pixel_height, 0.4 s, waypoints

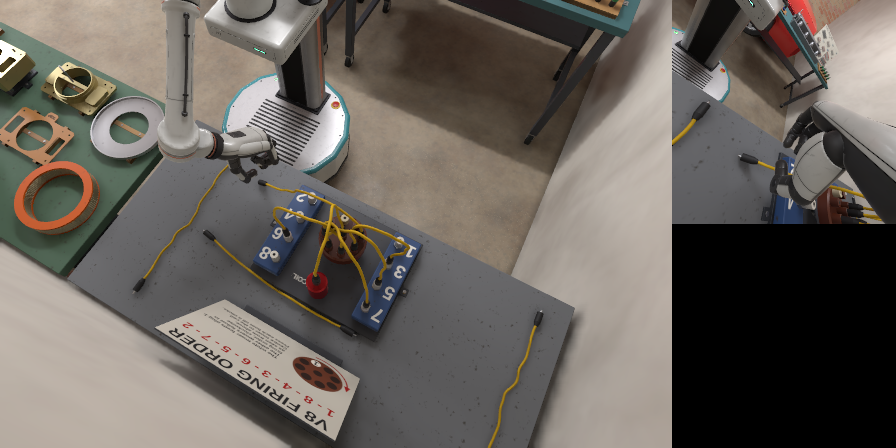R -215 1021 568, 25 95 -21, 67 -1 74, 13, tips 24 42 155, 25 91 156, 9 62 106, -14 57 94, -30 55 85. Base. Camera 1129, -1 93 37, 100 1 0

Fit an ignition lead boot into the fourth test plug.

R266186012505492509499t500500500i500500500m500500500r500500500l500500499 B500500500
